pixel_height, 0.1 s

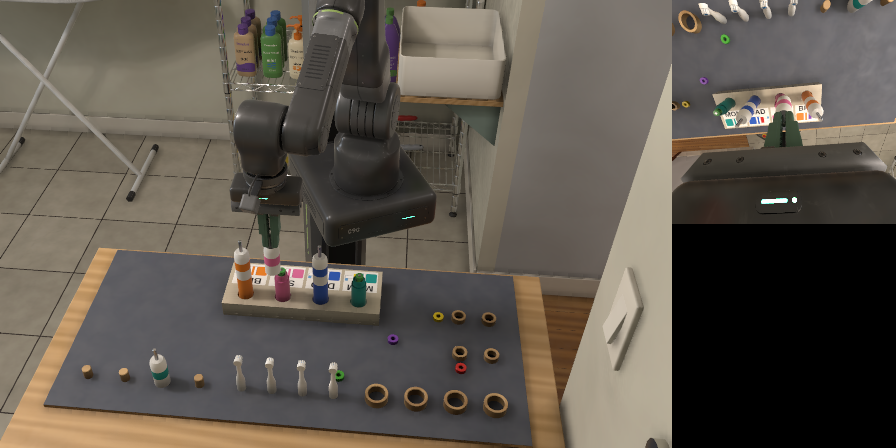R -115 828 922, 0 100 0, -99 0 10, 4. Base. Camera 1026, 0 65 76, 100 0 0

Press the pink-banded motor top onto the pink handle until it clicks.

R278231198500500500496 B500500500
